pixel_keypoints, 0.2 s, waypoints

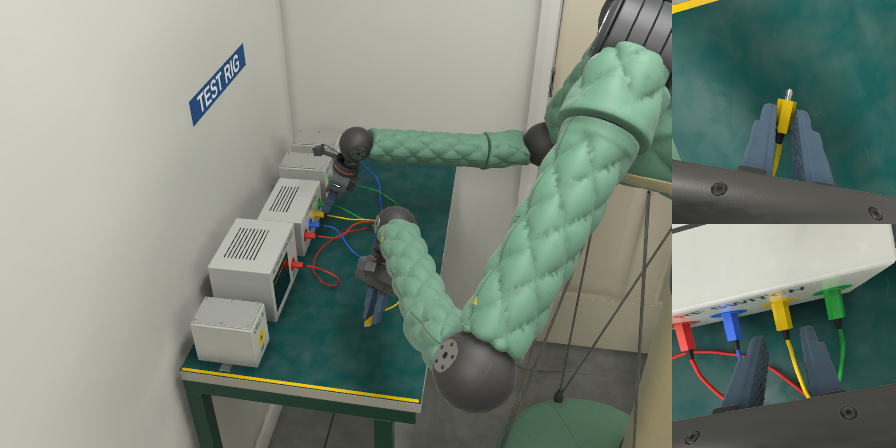R -22 -54 1844, -35 71 61, 22 -57 79, 28. L 79 200 1478, -22 93 29, -73 -35 58, 14. Base. Camera 1878, -5 -82 -57

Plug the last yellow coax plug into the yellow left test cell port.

R520404487500468479507443496 L538565493520634495526641499 B500500500
